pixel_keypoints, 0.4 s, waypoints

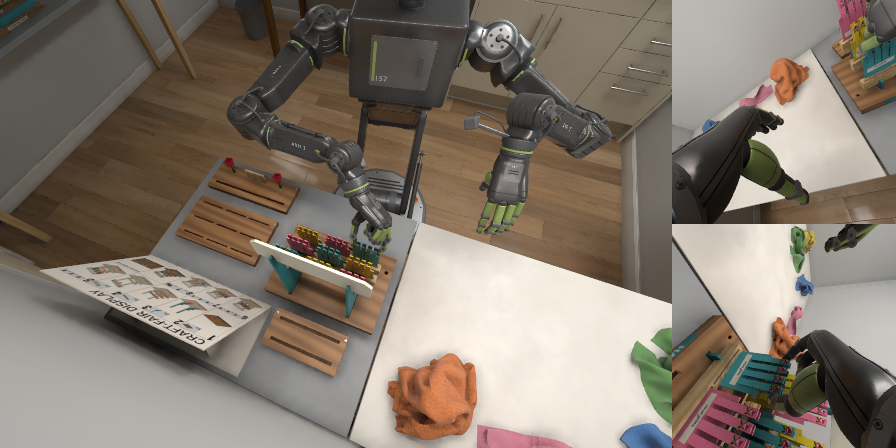R 76 54 757, -22 89 40, 93 32 -20, 32, tips 14 15 124, 15 79 125, 7 45 63, -10 43 55, -22 42 50. L 347 -39 731, 3 46 89, 21 -87 45, 96, tips 15 12 123, 21 -106 124, 4 -106 125, -13 -107 122, -28 -104 102. Base. Camera 876, -3 -47 -88

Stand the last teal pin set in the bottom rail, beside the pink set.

R543470516522531514536539518t501513498i501486498m500500500r500500500l500500500 L668429500645444500645506500 B500500500
